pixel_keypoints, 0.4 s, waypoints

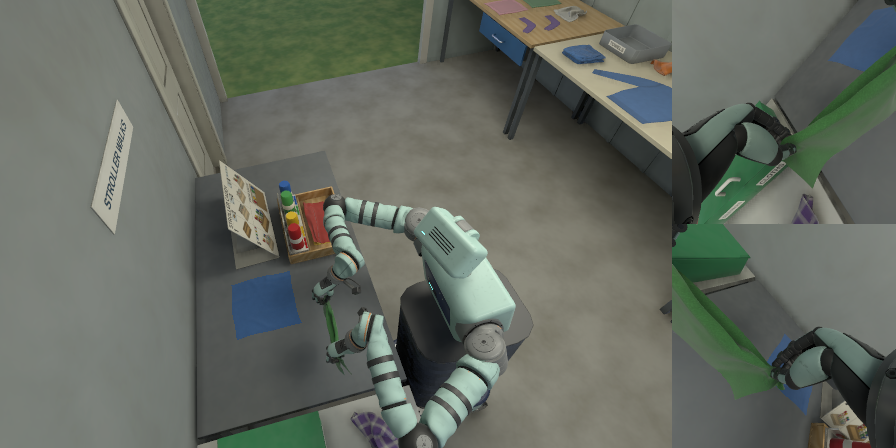R -39 257 1266, 6 63 77, -97 23 -11, 0, tips 13 35 104, 19 46 105, 4 45 104. L 8 403 1144, 6 63 77, 97 -23 11, 0, tips 13 -36 103, 18 -46 105, 4 -46 104. Base. Camera 1356, -7 -64 -77

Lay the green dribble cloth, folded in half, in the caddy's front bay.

R484585500490611500485614500t501517493i498489496m499497499 L499673500505695500498698500t502485493i499512495m499503498 B492463499
